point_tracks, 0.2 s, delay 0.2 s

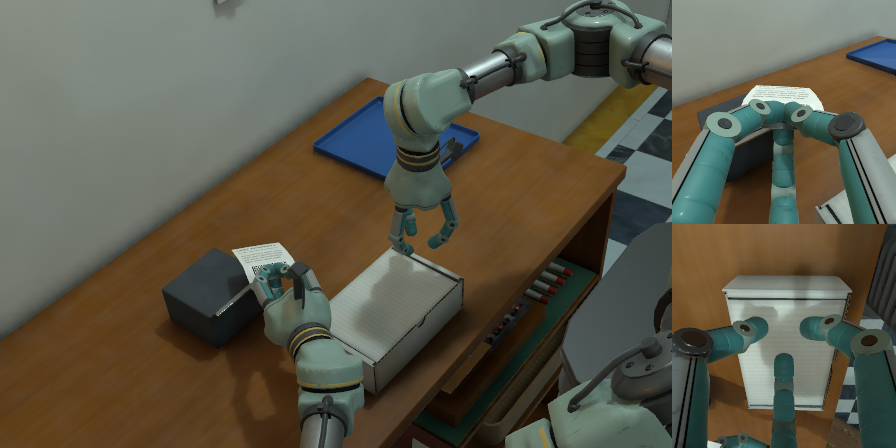R 123 22 1251, 6 74 66, 33 61 -72, 30, tips 0 -23 146, 20 12 147, -20 12 146. L -88 72 1194, -35 -52 78, 81 -59 -3, 0, tips 0 6 146, 6 -3 146, -7 -4 147. Base. Camera 963, -9 -76 -65
0: (417.0, 175.2, 1.171)
1: (410.1, 227.1, 1.269)
2: (423.3, 248.0, 1.233)
3: (0.000, -0.023, 0.146)
4: (0.020, 0.012, 0.147)
5: (-0.020, 0.012, 0.146)
10: (299.9, 324.4, 1.100)
11: (279.6, 269.2, 1.193)
12: (268.4, 277.3, 1.194)
13: (0.000, 0.006, 0.146)
14: (0.006, -0.003, 0.146)
15: (-0.007, -0.004, 0.147)
base: (0.000, 0.000, 0.000)

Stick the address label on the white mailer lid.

0: (417.0, 175.2, 1.171)
1: (410.2, 227.0, 1.269)
2: (423.4, 247.9, 1.233)
10: (293.5, 330.8, 1.092)
11: (303.9, 273.4, 1.190)
12: (291.7, 278.3, 1.195)
13: (0.000, -0.004, 0.141)
14: (-0.005, 0.003, 0.139)
15: (0.005, 0.004, 0.139)
